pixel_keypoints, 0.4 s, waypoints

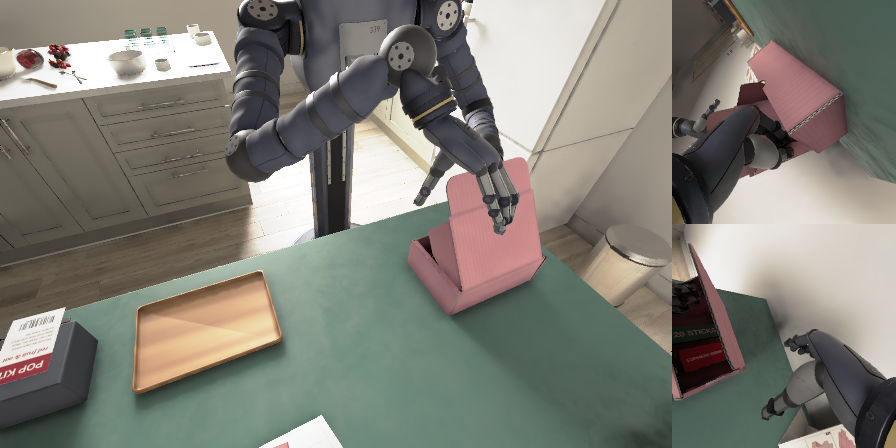R 183 -23 473, -3 86 50, 87 27 -42, 96, tips 15 -12 123, 21 105 124, 4 106 126, -12 107 122, -28 103 103. L 368 -7 660, 46 67 -58, 89 -40 24, 0, tips 16 -40 125, 21 -54 126, 4 -52 126, -12 -49 122, -27 -49 109. Base. Camera 1419, 0 -72 -70

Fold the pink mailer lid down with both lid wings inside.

R690351430620443494698491478t500500500i500500500m500500500r500500500l500502500 L634443501677491503670497503t502484494i499508496m500502499r501502499l500500500 B500500500
